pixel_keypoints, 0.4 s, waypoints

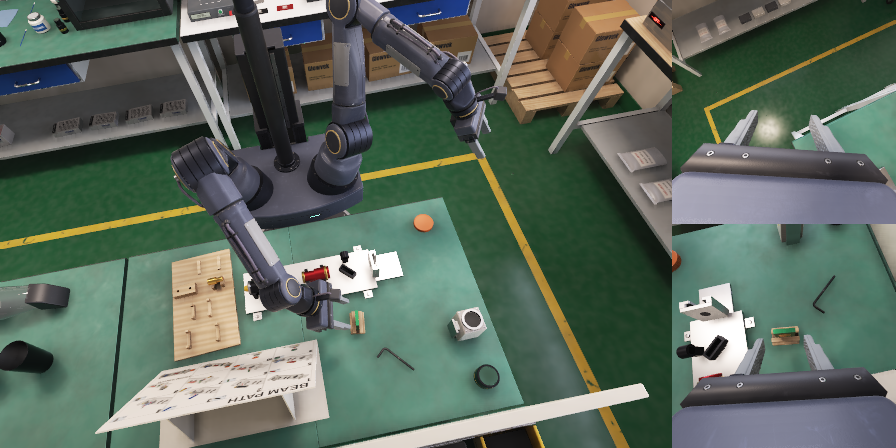R 21 228 964, 62 36 69, 5 87 -50, 56. L 392 -219 1013, 58 50 64, -32 87 -38, 74. Base. Camera 1049, -6 -49 -87

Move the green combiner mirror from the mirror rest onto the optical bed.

R491624541 L629330500642397500648356500 B500500500
